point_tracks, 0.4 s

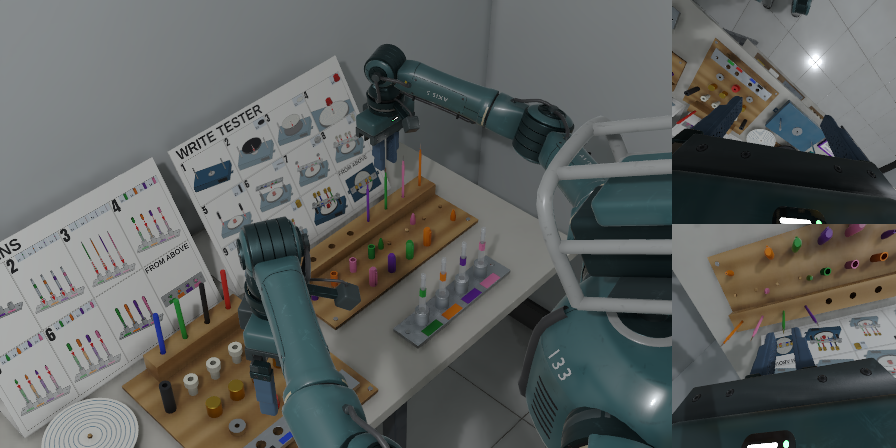R 94 -123 1812, 4 74 67, -72 48 -50, 22. L -65 181 1194, 4 74 67, -27 65 -71, 110. Base. Camera 2134, -4 -74 -67
0: (384.5, 106.4, 1.732)
1: (392.2, 153.4, 1.823)
2: (376.8, 163.4, 1.801)
10: (275.6, 301.5, 1.114)
11: (266.5, 407.9, 1.149)
12: (298.9, 329.2, 1.240)
base: (0.000, 0.000, 0.000)

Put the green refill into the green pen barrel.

0: (384.6, 118.0, 1.750)
1: (392.3, 163.9, 1.841)
2: (377.1, 173.9, 1.820)
10: (275.5, 301.3, 1.114)
11: (266.4, 407.8, 1.148)
12: (298.8, 329.2, 1.240)
